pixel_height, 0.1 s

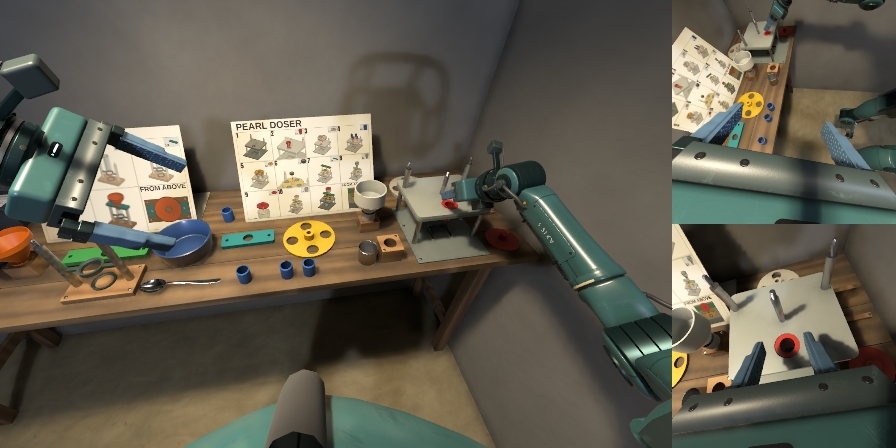R 314 418 578, -11 68 72, 99 0 16, 54. L -210 207 275, 66 67 34, 15 32 -93, 110. Base. Camera 578, 0 67 74, 100 0 0

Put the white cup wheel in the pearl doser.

R464182203498501501500 L168199372 B500500500
